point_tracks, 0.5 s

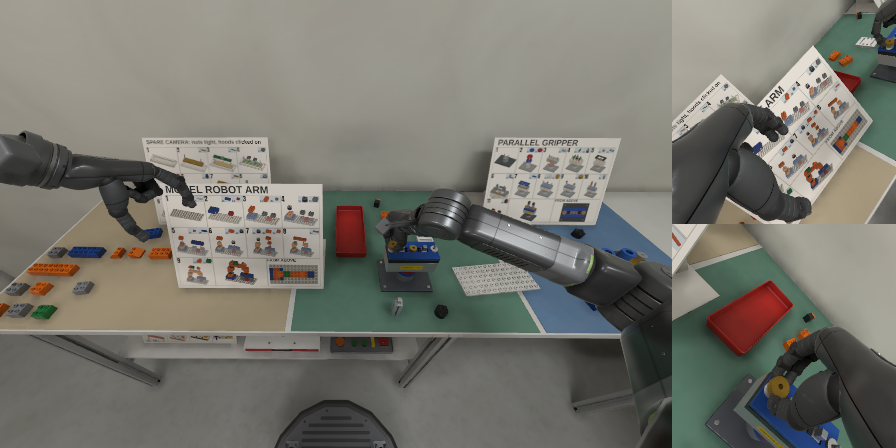R 150 52 620, 0 71 71, -21 -69 69, 17, tips 15 31 124, 24 63 126, 6 63 125, -10 43 56, -22 42 50. L -300 -13 419, 18 73 66, -45 66 -60, 76, tips 15 -2 125, 24 -93 125, 6 -93 126, -10 -40 66, -22 -39 59. Base. Head 0 45. Camera 1469, 0 -71 -71
0: (401.9, 208.4, 0.535)
1: (395.5, 248.5, 0.607)
2: (390.1, 237.9, 0.633)
3: (0.015, 0.031, 0.124)
4: (0.024, 0.063, 0.126)
5: (0.006, 0.063, 0.125)
6: (-0.010, 0.043, 0.056)
7: (-0.022, 0.042, 0.050)
10: (109.0, 152.9, 0.339)
11: (138.4, 234.6, 0.391)
12: (186.8, 199.4, 0.448)
13: (0.015, -0.002, 0.125)
14: (0.024, -0.093, 0.125)
15: (0.006, -0.093, 0.126)
16: (-0.010, -0.040, 0.066)
17: (-0.022, -0.039, 0.059)
base: (0.000, 0.000, 0.000)
head: (0.001, 0.784)

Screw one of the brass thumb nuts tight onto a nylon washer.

0: (401.4, 207.8, 0.536)
1: (392.3, 248.2, 0.608)
2: (392.8, 237.0, 0.634)
3: (0.015, 0.029, 0.124)
4: (0.024, 0.064, 0.126)
5: (0.006, 0.064, 0.125)
6: (-0.010, 0.043, 0.055)
7: (-0.021, 0.041, 0.051)
10: (185.2, 184.1, 0.404)
11: (220.3, 249.5, 0.444)
12: (248.0, 214.9, 0.499)
13: (0.015, -0.003, 0.124)
14: (0.023, -0.090, 0.125)
15: (0.006, -0.090, 0.125)
17: (-0.021, -0.039, 0.059)
head: (0.000, 0.784)
